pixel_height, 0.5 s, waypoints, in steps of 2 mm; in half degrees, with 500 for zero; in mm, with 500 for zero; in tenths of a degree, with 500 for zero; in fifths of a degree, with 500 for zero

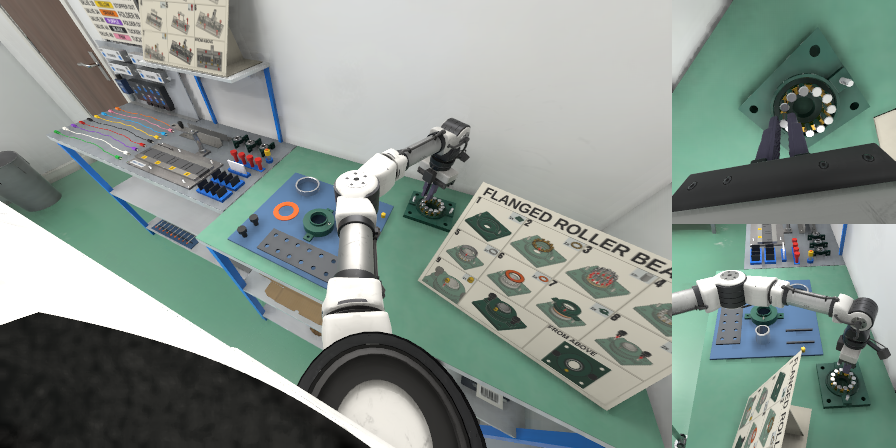R 319 532 582, 0 100 0, 55 0 -83, 12. Base. Head 26 50. Camera 1439, 0 77 64, 100 0 0

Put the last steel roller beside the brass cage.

R425196447500500500496 B500500500 E499500
